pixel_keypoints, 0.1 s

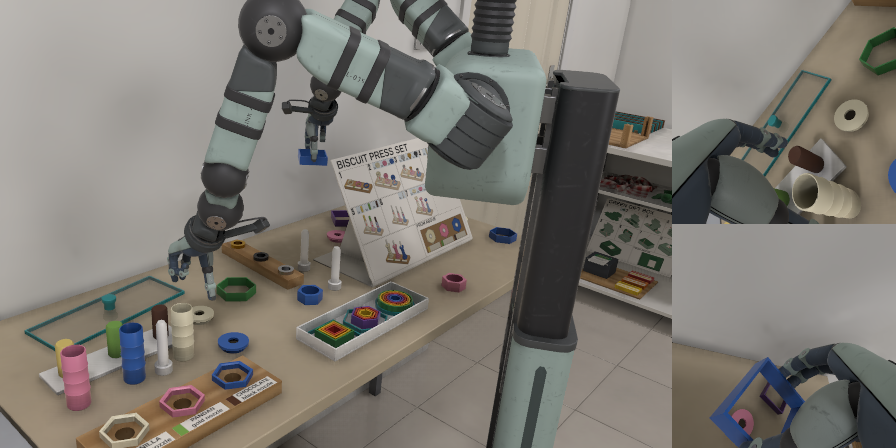R -55 -168 1524, -6 93 37, -13 -37 92, 60, tips 13 3 104, 20 75 105, 6 75 105, -9 36 47. L -246 105 1129, -4 92 38, 73 29 -62, 81, tips 12 9 104, 20 -87 105, 5 -88 105, -8 -34 55. Base. Camera 681, 5 -93 -38

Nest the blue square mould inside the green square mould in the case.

R468308478469391483462380473t500513500i500494500m500493500r500500500 L356494500t500500500i500498500m500500500r500500500 B500500500
